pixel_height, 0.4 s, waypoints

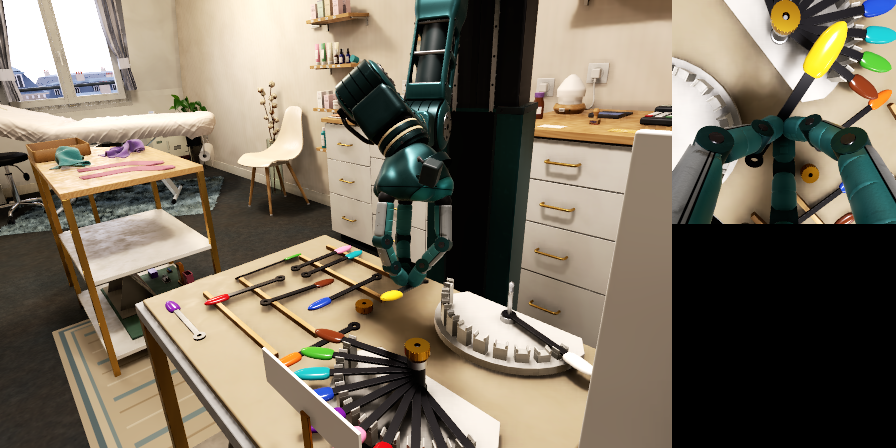R 73 256 485, -11 94 -32, -89 5 46, 0, tips 0 -9 153, 7 4 152, -6 4 153. Base. Camera 377, -2 35 93, 100 6 0

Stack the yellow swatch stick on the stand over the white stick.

R515270127526449498501t500510495i490494493m512493492 B500500500
